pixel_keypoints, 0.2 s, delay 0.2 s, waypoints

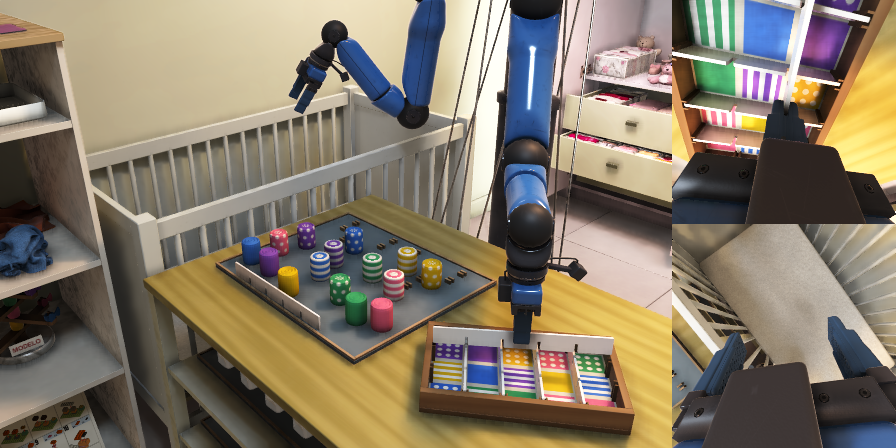R -114 -362 1927, -49 77 40, -21 -56 80, 94. L 339 203 1193, 5 90 43, 19 -43 88, 3. Base. Camera 1555, -3 -90 -43

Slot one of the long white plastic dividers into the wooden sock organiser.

R480263500 L686587505681668502681676506 B500500500
